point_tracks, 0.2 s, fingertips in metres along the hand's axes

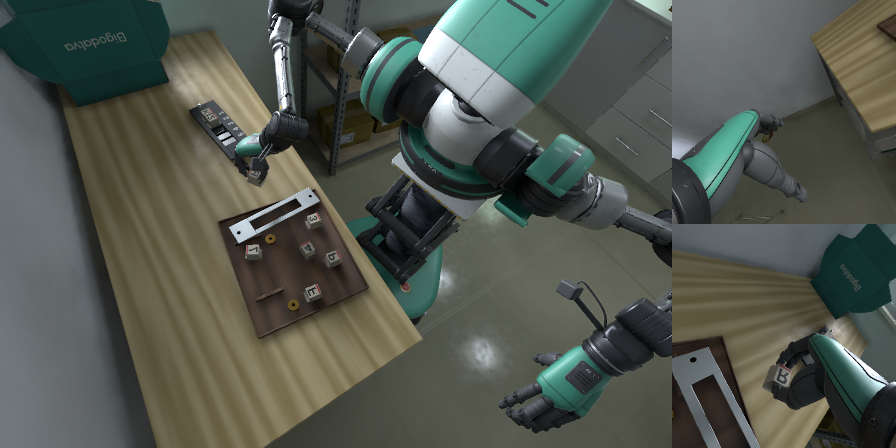R -215 -133 830, -8 51 86, -90 -40 15, 26, tips 15 27 124, 24 67 125, 6 68 125, -10 42 56, -22 42 51. L 344 290 577, -10 49 87, 72 -56 40, 96, tips 15 12 123, 21 -106 124, 4 -106 125, -13 -107 122, -28 -104 102. Base. Camera 786, 9 -49 -86
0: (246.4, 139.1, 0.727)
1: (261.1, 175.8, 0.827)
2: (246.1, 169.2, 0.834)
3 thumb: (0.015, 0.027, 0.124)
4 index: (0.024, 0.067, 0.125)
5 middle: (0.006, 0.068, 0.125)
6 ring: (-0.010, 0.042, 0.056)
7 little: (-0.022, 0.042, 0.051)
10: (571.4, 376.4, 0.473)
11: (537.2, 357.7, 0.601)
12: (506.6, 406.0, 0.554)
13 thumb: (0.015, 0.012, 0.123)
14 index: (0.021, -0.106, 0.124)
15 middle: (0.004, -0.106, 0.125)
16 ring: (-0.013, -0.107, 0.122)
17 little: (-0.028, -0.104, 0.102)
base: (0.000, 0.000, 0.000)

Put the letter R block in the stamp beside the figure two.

0: (238.1, 128.8, 0.741)
1: (249.7, 165.9, 0.840)
2: (241.8, 159.4, 0.849)
3 thumb: (0.017, 0.046, 0.118)
4 index: (0.023, 0.057, 0.123)
5 middle: (0.005, 0.058, 0.122)
6 ring: (-0.010, 0.041, 0.057)
10: (571.2, 376.3, 0.474)
11: (537.2, 357.6, 0.601)
12: (506.5, 405.9, 0.554)
